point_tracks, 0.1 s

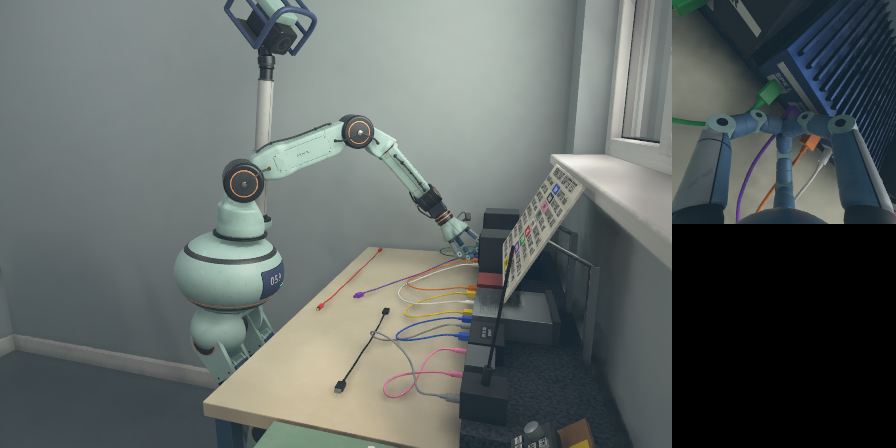R 464 109 1534, 61 79 -8, -5 -7 -100, 1, tips 0 -10 132, 5 3 130, -8 5 133. Base. Camera 487, -3 -98 -21
0: (451.1, 227.3, 1.544)
1: (472.7, 255.6, 1.545)
2: (474.3, 255.6, 1.524)
3: (0.000, -0.010, 0.132)
4: (0.005, 0.003, 0.130)
5: (-0.008, 0.005, 0.133)
base: (0.000, 0.000, 0.000)

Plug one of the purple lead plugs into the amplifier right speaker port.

0: (451.9, 227.5, 1.543)
1: (473.6, 255.8, 1.543)
2: (475.1, 255.9, 1.523)
3: (0.000, -0.002, 0.128)
4: (-0.001, -0.001, 0.126)
5: (0.002, 0.000, 0.126)
